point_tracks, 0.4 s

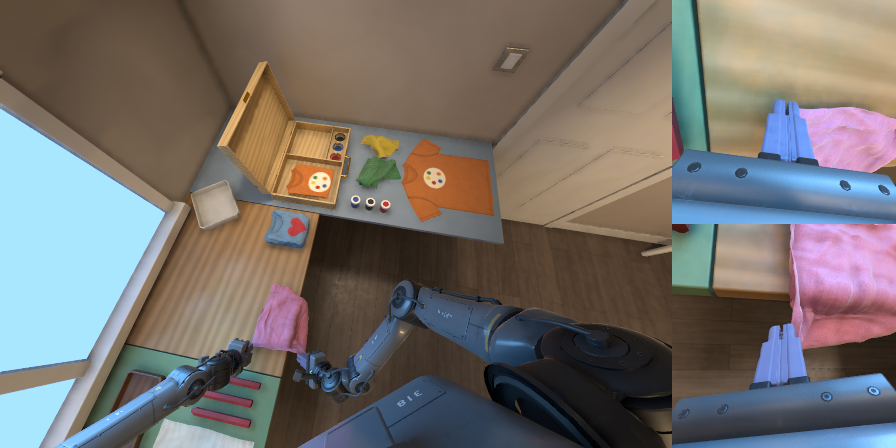R -125 488 819, -61 9 79, 3 -99 14, 2. L -319 450 819, 4 20 98, 18 -96 19, 2. Base. Head -25 67. Camera 966, 0 -40 -92
0: (318.8, 370.7, 0.724)
1: (300.6, 359.7, 0.817)
2: (300.9, 353.3, 0.820)
10: (231.6, 358.8, 0.702)
11: (248.5, 342.8, 0.821)
12: (247.0, 349.2, 0.817)
base: (0.000, 0.000, 0.000)
head: (-0.429, 1.162)

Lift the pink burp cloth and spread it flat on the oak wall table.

0: (319.1, 370.0, 0.729)
1: (300.8, 362.2, 0.821)
2: (301.3, 350.0, 0.827)
10: (231.6, 358.8, 0.702)
11: (248.5, 343.0, 0.821)
12: (247.1, 348.9, 0.817)
